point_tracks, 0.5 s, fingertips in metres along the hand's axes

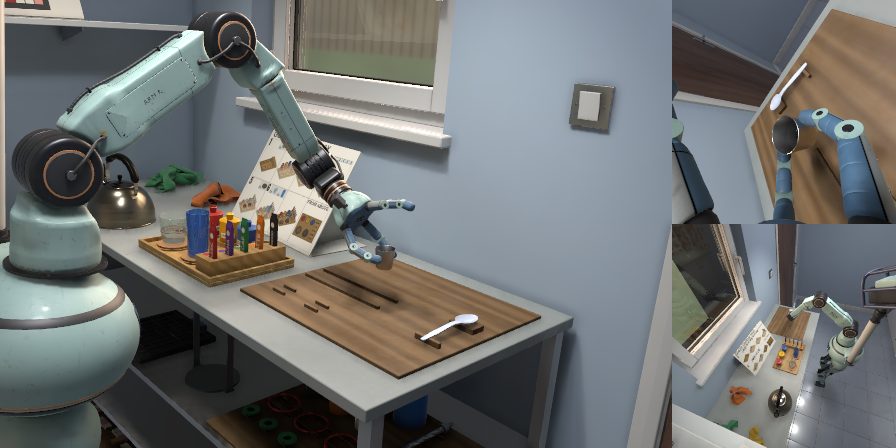R 103 53 1362, 60 70 -38, -46 69 56, 95, tips 0 -110 128, 25 14 148, -25 14 147. Base. Camera 560, 5 -96 -28
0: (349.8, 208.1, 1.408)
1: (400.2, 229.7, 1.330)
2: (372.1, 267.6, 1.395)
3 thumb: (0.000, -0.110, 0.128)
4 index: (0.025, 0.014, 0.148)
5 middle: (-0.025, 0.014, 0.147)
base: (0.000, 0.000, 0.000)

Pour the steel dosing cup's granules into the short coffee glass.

0: (299.5, 158.6, 1.419)
1: (351.2, 183.3, 1.373)
2: (322.9, 215.3, 1.421)
4 index: (0.016, 0.013, 0.145)
5 middle: (-0.016, 0.013, 0.144)
